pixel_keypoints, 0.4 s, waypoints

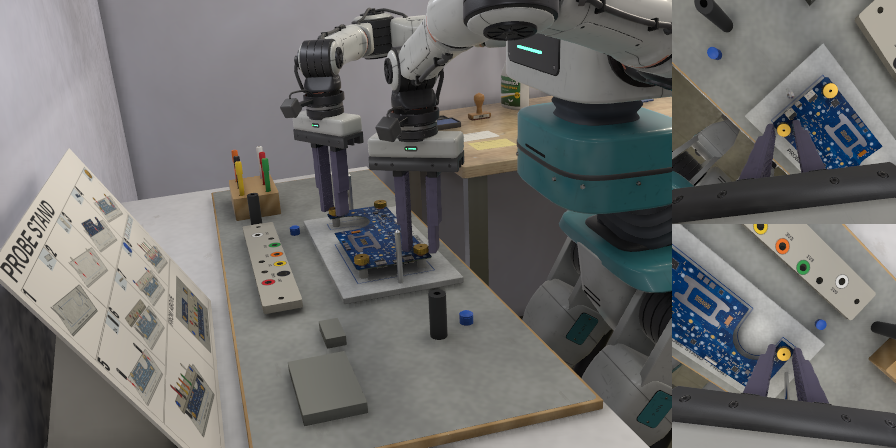R -3 -32 1222, 9 93 35, -68 -20 71, 29. L 127 28 1027, 9 93 35, -93 -5 37, 29. Base. Camera 461, -9 -93 -35

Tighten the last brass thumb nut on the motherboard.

R491374500502472510493471490 L579410501576527492590525508 B500500500
